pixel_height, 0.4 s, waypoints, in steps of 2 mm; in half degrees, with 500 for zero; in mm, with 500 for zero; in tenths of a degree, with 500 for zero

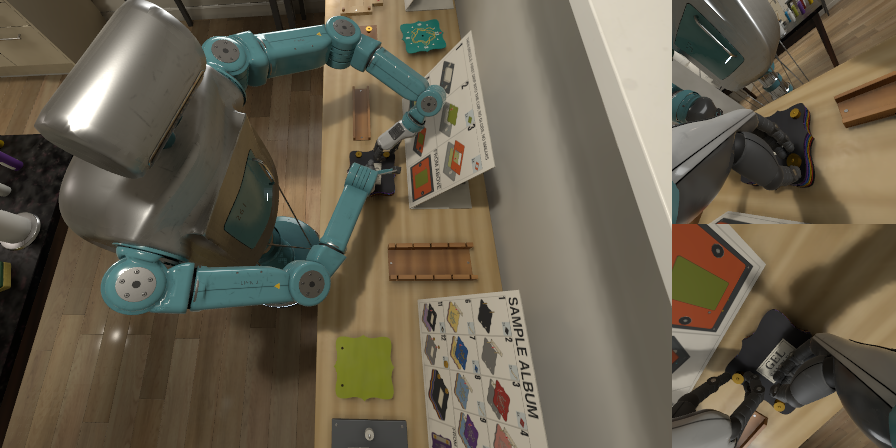R 54 837 469, 14 39 91, -6 92 -39, 5, tips 15 36 124, 21 57 125, 4 56 125. L 109 853 521, 0 100 1, 88 -1 47, 21, tips 15 -28 124, 24 -65 125, 6 -65 125. Base. Camera 1718, -6 95 32, 100 6 0

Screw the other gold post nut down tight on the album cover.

R370168434502499499509t499500500i500500500m499517504 L386153432499481500494t500495500i500503500m500503500 B500500500
